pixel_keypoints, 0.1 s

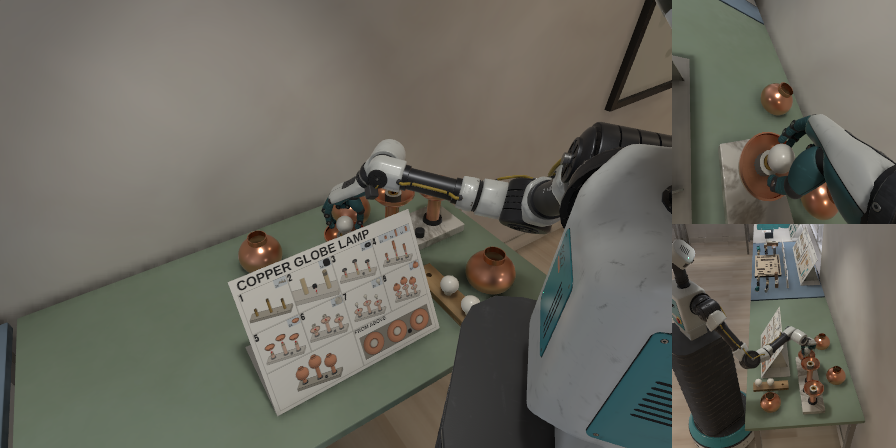R 23 -2 1109, 5 77 64, -97 -12 22, 51, tips 15 14 124, 24 79 126, 6 79 126, -10 41 61, -21 40 56. Base. Camera 857, -5 -77 -64

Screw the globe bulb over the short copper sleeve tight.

R506440500519495510496499491t500500500i500500500m500501500r500500502l501500502 B500500500
